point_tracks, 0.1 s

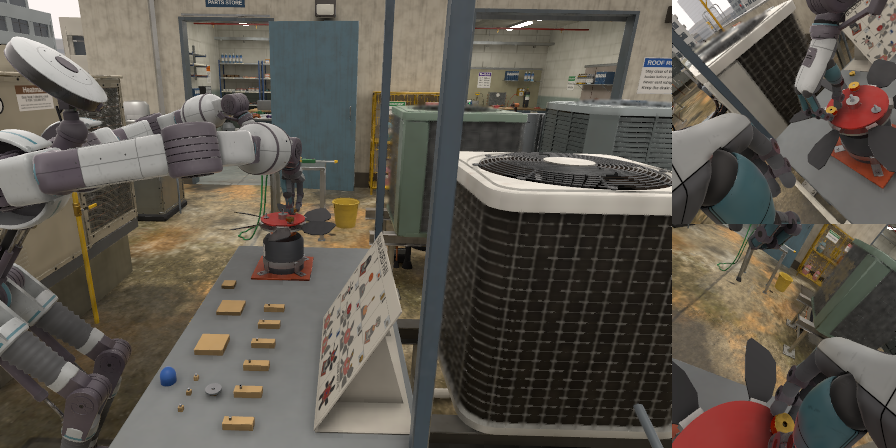R -154 -59 1532, -2 95 31, 24 -29 93, 17, tips 21 38 153, 34 74 155, 9 76 154. L -296 -237 1696, -1 95 31, -93 -12 34, 27, tips 21 -35 153, 34 -81 155, 9 -82 155. Base. Camera 637, 2 -95 -31
0: (291.1, 173.1, 1.495)
1: (289.8, 207.8, 1.515)
2: (293.3, 205.1, 1.549)
3: (0.021, 0.038, 0.153)
4: (0.034, 0.074, 0.155)
5: (0.009, 0.076, 0.154)
10: (258.2, 131.8, 1.659)
11: (254.4, 162.3, 1.704)
12: (264.8, 163.2, 1.688)
13: (0.021, -0.035, 0.153)
14: (0.034, -0.081, 0.155)
15: (0.009, -0.082, 0.155)
base: (0.000, 0.000, 0.000)

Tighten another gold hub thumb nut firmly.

0: (290.8, 173.0, 1.495)
1: (289.5, 207.1, 1.524)
2: (293.1, 205.6, 1.542)
3: (0.023, 0.049, 0.150)
4: (0.033, 0.069, 0.153)
5: (0.009, 0.071, 0.152)
10: (258.2, 131.8, 1.659)
11: (254.4, 162.4, 1.705)
12: (264.8, 163.3, 1.689)
13: (0.022, -0.035, 0.153)
14: (0.033, -0.081, 0.155)
